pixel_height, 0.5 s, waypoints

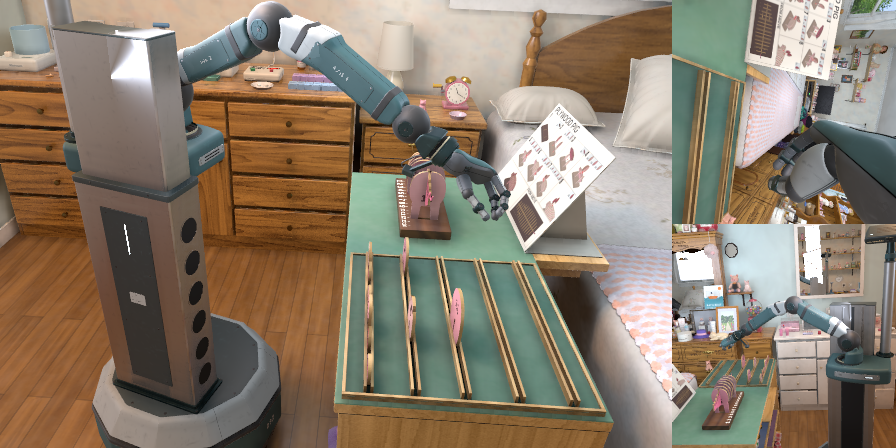R 321 492 946, 27 63 -72, 94 0 35, 9, tips 15 35 124, 21 59 126, 4 58 125. Base. Camera 706, 2 49 87, 100 -3 0

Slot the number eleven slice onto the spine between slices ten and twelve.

R489213214500500500499t500500500i500500500m500500500 B628485359
